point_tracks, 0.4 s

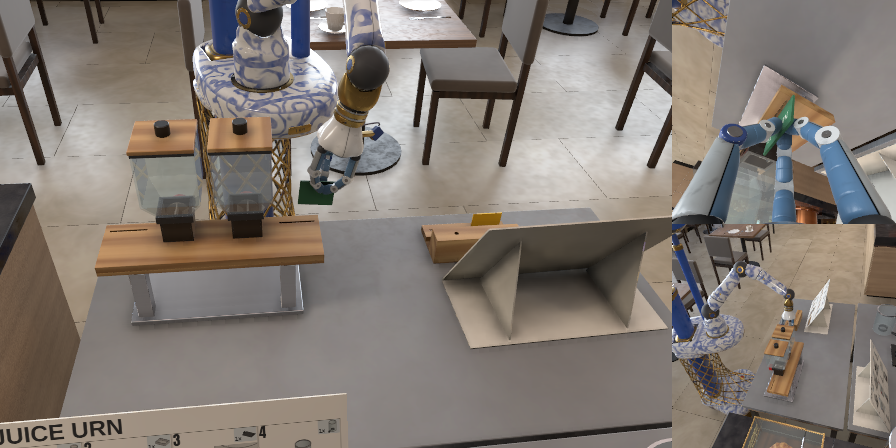R -25 -75 1158, -32 77 55, 13 61 -78, 0, tips 0 -10 146, 6 3 146, -5 3 145. Base. Camera 891, 3 -79 -62
0: (342.2, 132.3, 1.092)
1: (321.7, 182.0, 1.166)
2: (322.9, 187.8, 1.151)
3: (0.000, -0.010, 0.146)
4: (0.006, 0.003, 0.146)
5: (-0.005, 0.003, 0.145)
base: (0.000, 0.000, 0.000)

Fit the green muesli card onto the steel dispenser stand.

0: (322.0, 144.0, 1.097)
1: (302.2, 191.9, 1.173)
2: (303.4, 199.6, 1.152)
3: (0.000, 0.004, 0.138)
4: (-0.013, -0.007, 0.132)
5: (0.012, -0.007, 0.133)
